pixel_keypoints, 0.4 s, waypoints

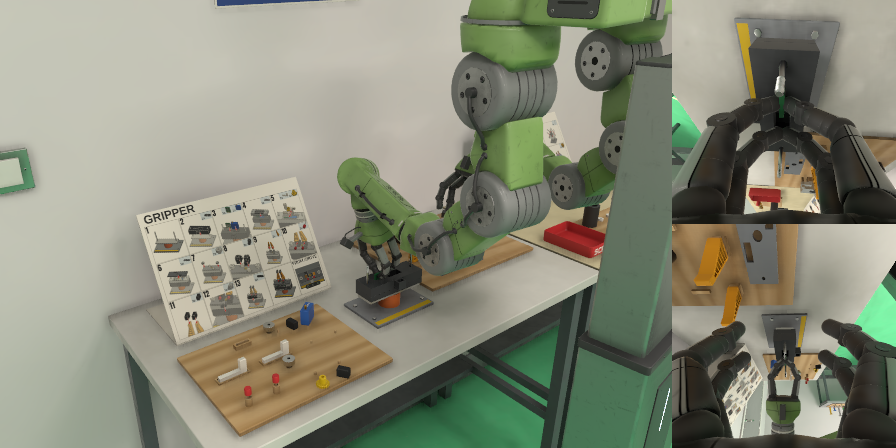R 309 -32 1507, -35 93 11, 60 31 -74, 76, tips 18 -46 146, 18 46 146, -18 46 146, -18 -46 146. L 113 105 1412, 26 83 50, -59 -27 76, 0, tips 18 5 146, 18 -10 146, -18 -6 146, -18 4 146. Base. Camera 762, -2 -92 -40

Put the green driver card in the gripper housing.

R638413500606470502636489498t500500500i500501500m500501500r500501500 L535502500543561502550567498t500503500i500498500m500497500r500503500 B500500500
